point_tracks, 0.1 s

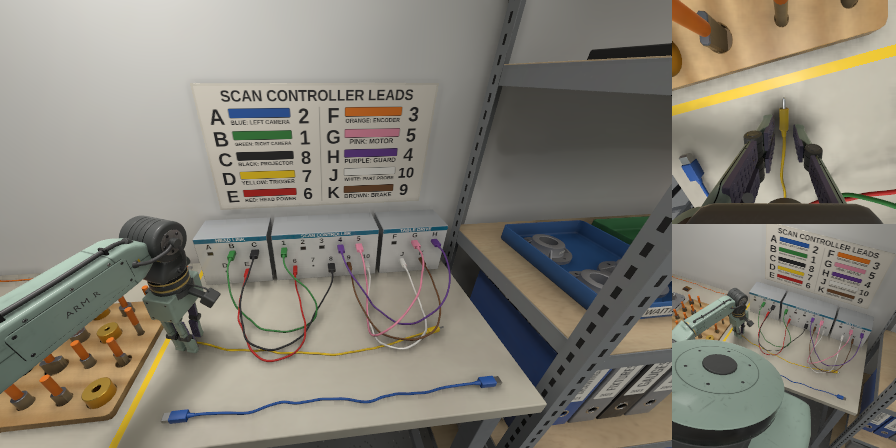R -303 236 551, -3 86 50, 16 -49 86, 24. Base. Camera 490, 0 -87 -49
0: (174.7, 293.8, 0.491)
1: (183.6, 344.9, 0.532)
2: (196.7, 326.9, 0.570)
base: (0.000, 0.000, 0.000)

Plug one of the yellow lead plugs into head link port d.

0: (175.0, 295.0, 0.492)
1: (183.8, 346.0, 0.533)
2: (196.7, 327.9, 0.571)
